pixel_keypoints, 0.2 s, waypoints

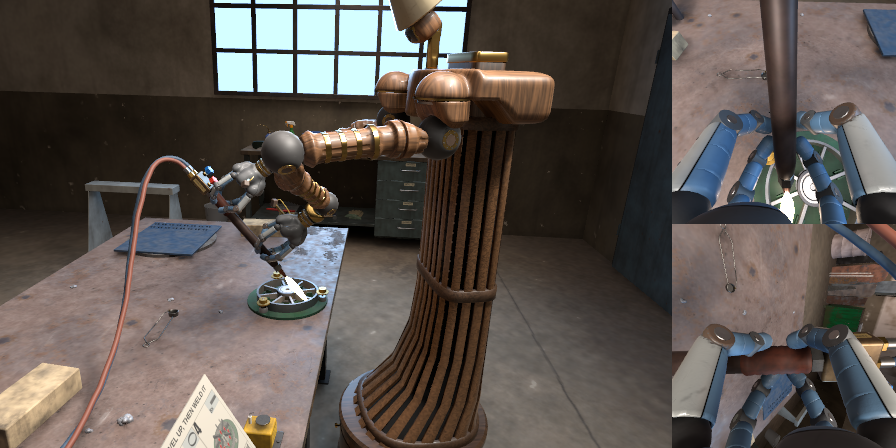R -392 -76 1570, -80 56 20, -40 -76 51, 41, tips 0 -35 177, 28 -10 175, -7 26 175, -27 7 174. L -256 93 1625, -79 57 21, -40 -75 52, 35, tips 0 30 177, 24 -6 176, 4 -25 176, -27 6 175. Base. Camera 1571, 3 -95 -31

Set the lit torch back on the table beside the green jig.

R410432501386471504382456498t498526485i475525484m525475483r524475484 L452509501425531499428544504t503475485i471524480m477529480r523476486 B500500500
